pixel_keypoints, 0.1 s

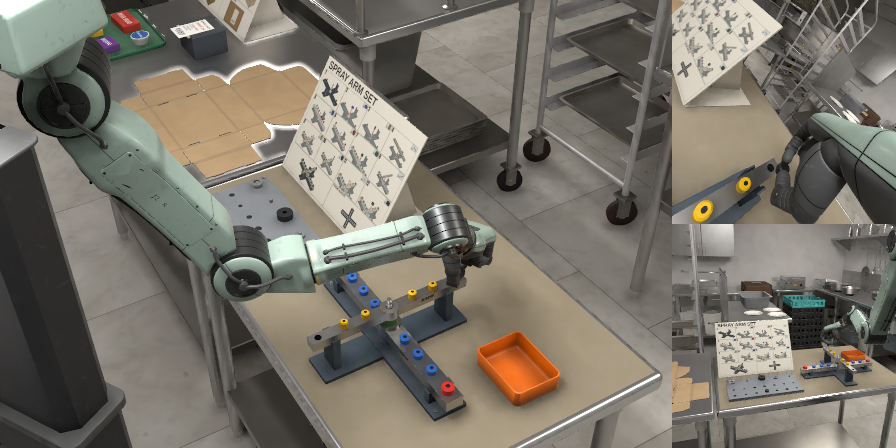R 243 97 1715, 8 74 67, 50 -61 62, 4, tips 22 39 129, 25 72 130, 8 54 75, -14 52 68. Base. Camera 1265, -4 -78 -62

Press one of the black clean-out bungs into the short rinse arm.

R625505500622579501626568499t502514493i502486493m500500501r500500500 B500500500
